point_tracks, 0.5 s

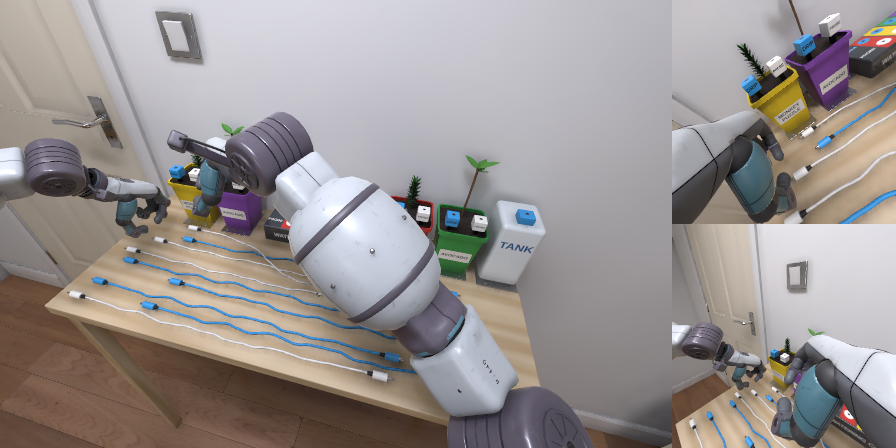R -249 -49 574, -60 59 54, -16 -75 64, 13, tips 24 35 133, 26 81 135, 9 54 93. L -474 9 802, -4 79 62, -32 57 -76, 11, tips 24 -36 133, 26 -81 135, 9 -54 93. Base. Camera 578, 2 -76 -65
0: (225.9, 149.1, 0.508)
1: (198.3, 202.4, 0.563)
2: (200.4, 190.1, 0.584)
3: (0.024, 0.035, 0.133)
4: (0.026, 0.081, 0.135)
5: (0.009, 0.054, 0.093)
10: (133.5, 186.2, 0.728)
11: (145.4, 230.0, 0.790)
12: (154.7, 222.9, 0.814)
13: (0.024, -0.036, 0.133)
14: (0.026, -0.081, 0.135)
15: (0.009, -0.054, 0.093)
base: (0.000, 0.000, 0.000)

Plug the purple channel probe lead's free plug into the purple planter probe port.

0: (226.0, 149.0, 0.508)
1: (198.4, 202.5, 0.563)
2: (200.5, 190.0, 0.584)
10: (146.4, 189.4, 0.722)
11: (154.5, 229.0, 0.797)
12: (170.8, 220.3, 0.822)
13: (0.024, -0.027, 0.133)
14: (0.025, -0.089, 0.135)
15: (0.009, -0.054, 0.094)
